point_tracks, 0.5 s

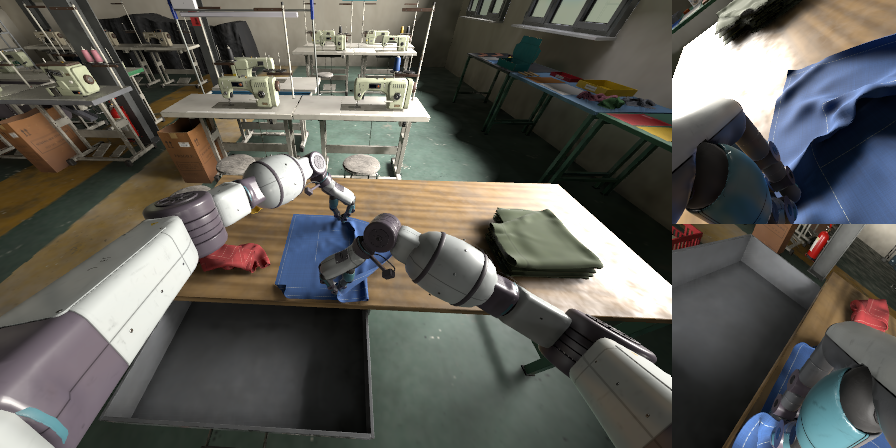R 2 197 696, -1 71 70, -100 4 -5, 0, tips 20 50 153, 31 62 155, 8 61 154. L 23 -28 924, -2 71 71, -100 -3 1, 0, tips 21 -51 152, 31 -66 155, 6 -63 154. Base. Head 0 45. Camera 1471, 0 -71 -71
0: (335.9, 264.0, 0.611)
1: (338.8, 286.4, 0.696)
2: (332.4, 286.7, 0.695)
3: (0.020, 0.050, 0.153)
4: (0.031, 0.062, 0.155)
5: (0.008, 0.061, 0.154)
10: (341.6, 193.0, 0.839)
11: (338.1, 216.2, 0.924)
12: (342.9, 216.4, 0.924)
13: (0.021, -0.051, 0.152)
14: (0.031, -0.066, 0.155)
15: (0.006, -0.063, 0.154)
base: (0.000, 0.000, 0.000)
head: (0.000, 0.786)

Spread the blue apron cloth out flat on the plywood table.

0: (339.8, 261.1, 0.599)
1: (342.2, 284.2, 0.684)
2: (335.7, 284.1, 0.684)
3: (0.026, 0.086, 0.135)
4: (0.028, 0.036, 0.142)
5: (0.008, 0.048, 0.147)
10: (342.0, 189.1, 0.825)
11: (336.1, 213.1, 0.910)
12: (345.7, 213.2, 0.910)
13: (0.021, -0.033, 0.153)
14: (0.031, -0.085, 0.157)
15: (0.005, -0.076, 0.154)
